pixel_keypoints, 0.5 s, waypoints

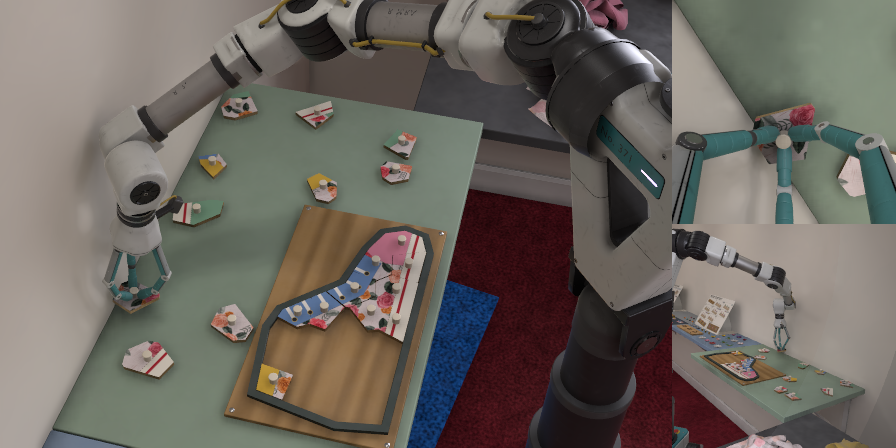R -344 114 1762, -16 64 75, 27 76 -59, 10, tips 0 -12 200, 10 6 199, -10 6 200. Base. Camera 1420, 1 -68 -73

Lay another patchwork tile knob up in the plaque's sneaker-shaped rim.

R409531475404596473413606478t500506498i494496497m506494497 B500500500
